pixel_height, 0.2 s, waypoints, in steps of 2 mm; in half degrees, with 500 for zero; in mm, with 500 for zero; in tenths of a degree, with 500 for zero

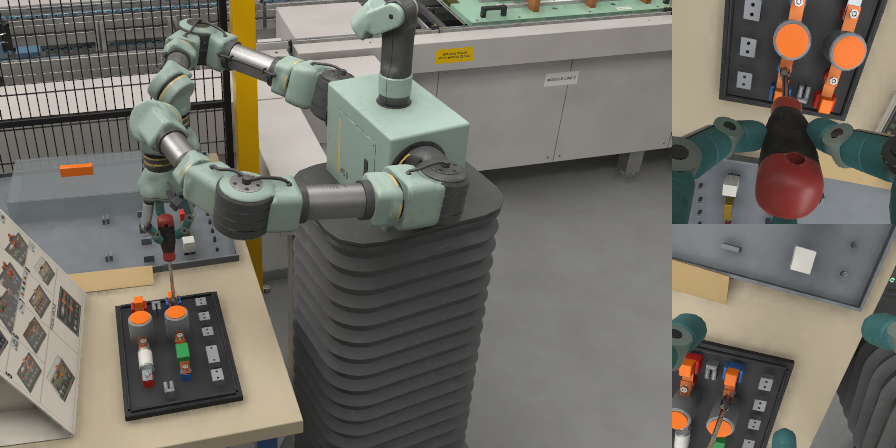R -314 947 1546, 0 100 0, 100 0 1, 103, tips 0 -60 146, 52 30 147, -51 30 147. L -309 928 1353, 0 100 -1, -55 0 -83, 25, tips 0 24 146, 17 -10 147, -15 -9 146. Base. Camera 2027, 1 56 83, 100 -3 0

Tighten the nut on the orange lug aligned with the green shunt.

R180188540500500500501t500500500i500500500m500500500 L166232548500579500485t501476488i472519479m524516484 B500500500
